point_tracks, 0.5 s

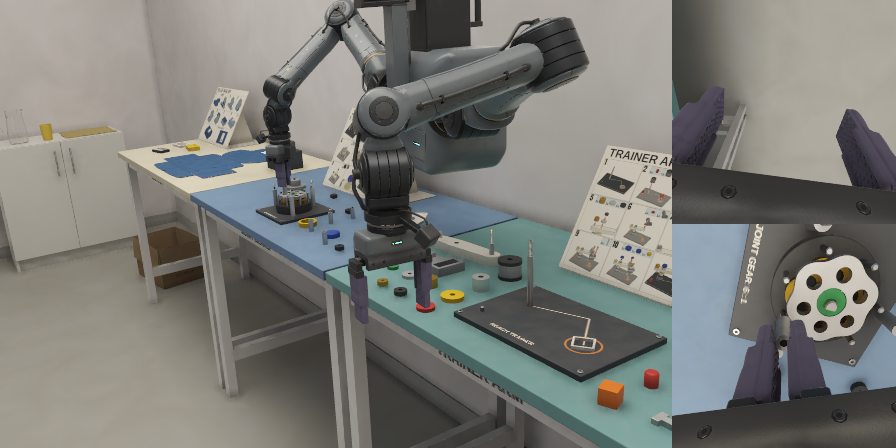R -161 -130 2103, 8 95 30, 53 -29 80, 13. L 86 123 1028, 7 95 29, -92 18 -35, 94. Base. Camera 601, -7 -95 -30
0: (279.3, 143.0, 2.067)
1: (280.0, 182.4, 2.090)
2: (286.2, 179.9, 2.116)
10: (387.8, 229.1, 0.993)
11: (357.7, 312.8, 1.008)
12: (424.5, 296.1, 1.048)
base: (0.000, 0.000, 0.000)

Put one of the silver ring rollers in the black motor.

0: (280.2, 145.4, 2.065)
1: (282.1, 184.3, 2.093)
2: (286.0, 182.8, 2.109)
10: (387.7, 229.1, 0.993)
11: (357.6, 312.8, 1.008)
12: (424.4, 296.1, 1.048)
